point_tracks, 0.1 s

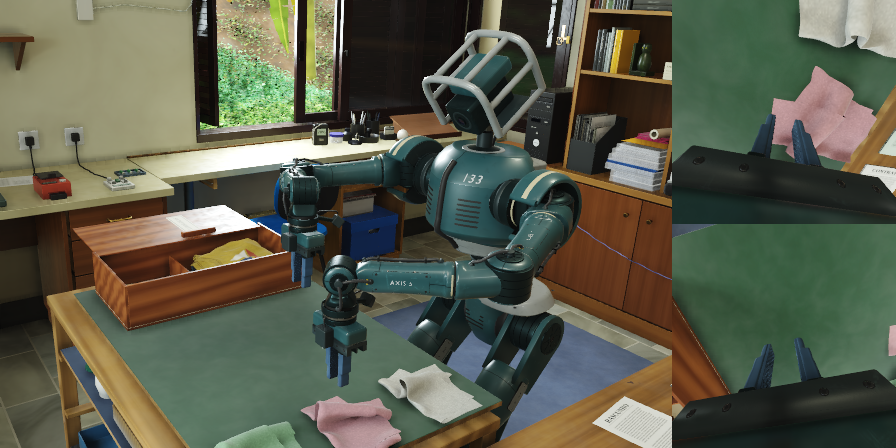R -79 126 1525, -4 95 30, 58 27 -77, 30. L 3 291 1286, -3 95 32, 59 27 -76, 24. Base. Camera 764, 3 -95 -32
0: (301.7, 228.0, 1.489)
1: (294.5, 274.5, 1.544)
2: (306.3, 281.8, 1.506)
10: (338.6, 318.1, 1.248)
11: (343.8, 379.7, 1.270)
12: (330.0, 369.5, 1.303)
base: (0.000, 0.000, 0.000)

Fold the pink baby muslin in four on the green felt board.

0: (300.1, 227.6, 1.491)
1: (293.5, 274.0, 1.547)
2: (305.1, 281.2, 1.509)
10: (337.5, 318.9, 1.252)
11: (342.9, 380.2, 1.273)
12: (328.7, 370.2, 1.306)
